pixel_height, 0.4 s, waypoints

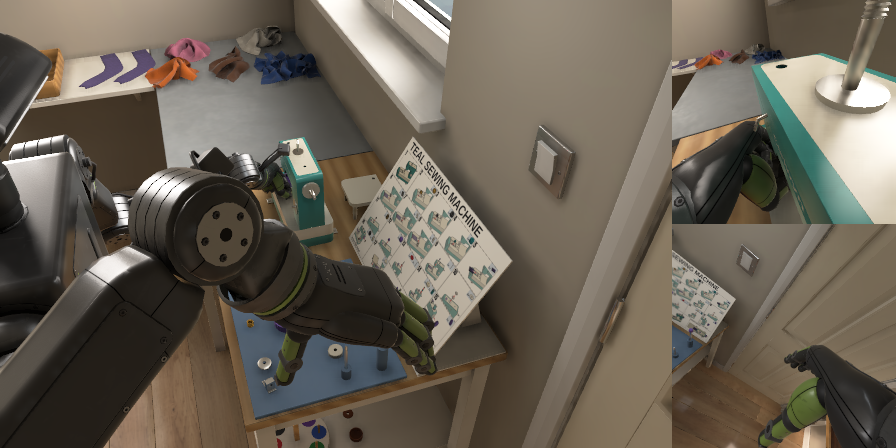R 6 419 313, 0 100 0, 96 0 29, 96, tips 15 -12 123, 21 106 124, 4 106 125, -13 107 122, -28 104 102. L -128 875 1166, 51 85 12, 23 0 -97, 0, tips 17 -40 106, 19 -51 107, 6 -45 63, -10 -43 56, -22 -42 51. Base. Camera 930, -1 64 77, 100 1 0

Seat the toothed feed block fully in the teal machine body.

L292191059505482494513t500512499i498484500m500501508r500502509l501502506 B500500500
